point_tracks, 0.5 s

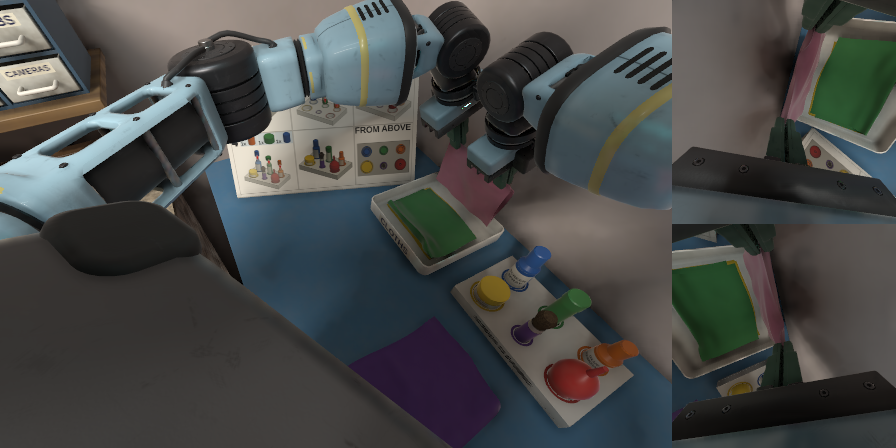R 287 -77 503, 37 41 83, 81 -58 -7, 2. L 236 -163 568, 38 40 84, -81 58 8, 2. Base. Head 36 52. Camera 481, 0 -62 -79
0: (511.1, 131.0, 0.403)
1: (496.6, 181.9, 0.504)
2: (507.6, 174.2, 0.503)
10: (454.9, 90.8, 0.468)
11: (452.2, 142.5, 0.569)
12: (461.8, 135.6, 0.567)
base: (0.000, 0.000, 0.000)
head: (0.629, 0.908)

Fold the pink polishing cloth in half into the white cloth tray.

0: (499.2, 146.1, 0.417)
1: (488.3, 191.9, 0.518)
2: (497.9, 185.1, 0.516)
10: (445.6, 105.0, 0.482)
11: (445.5, 152.4, 0.583)
12: (454.0, 146.3, 0.581)
head: (0.627, 0.908)
